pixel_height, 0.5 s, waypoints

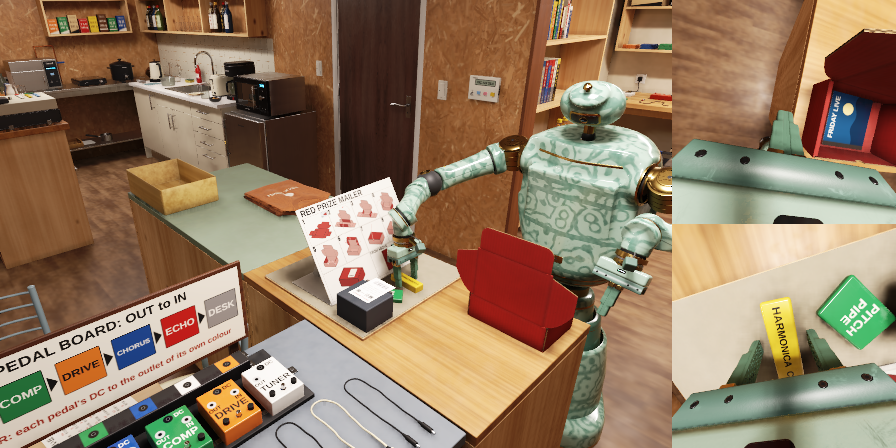R 207 781 1281, 9 99 -10, -76 0 -64, 62. L 636 680 954, -37 91 -19, -65 -10 76, 0. Base. Camera 814, -1 42 91, 100 2 0

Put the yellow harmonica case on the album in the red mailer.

R405278034499502500495 L602309134 B500500500
